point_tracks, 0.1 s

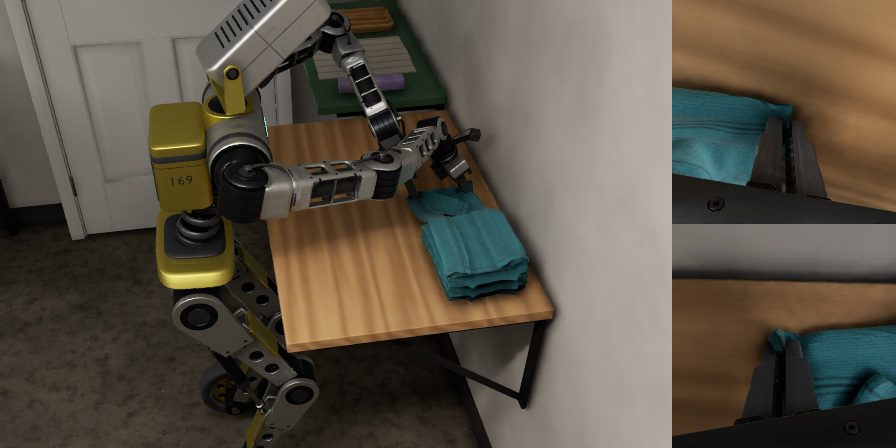R 322 -95 1961, 48 59 66, 40 52 -76, 5. L 191 -78 1941, 38 73 57, -16 -56 81, 5. Base. Camera 1186, 0 -78 -63
0: (445.1, 154.4, 1.882)
1: (460.9, 182.8, 1.971)
2: (466.1, 187.7, 1.952)
10: (395.7, 154.0, 1.872)
11: (410.7, 188.9, 1.951)
12: (413.1, 194.2, 1.931)
base: (0.000, 0.000, 0.000)

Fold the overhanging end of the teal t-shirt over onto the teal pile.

0: (443.9, 148.0, 1.878)
1: (460.1, 177.3, 1.965)
2: (464.9, 181.8, 1.947)
10: (394.4, 147.9, 1.869)
11: (409.5, 183.4, 1.947)
12: (412.0, 188.5, 1.927)
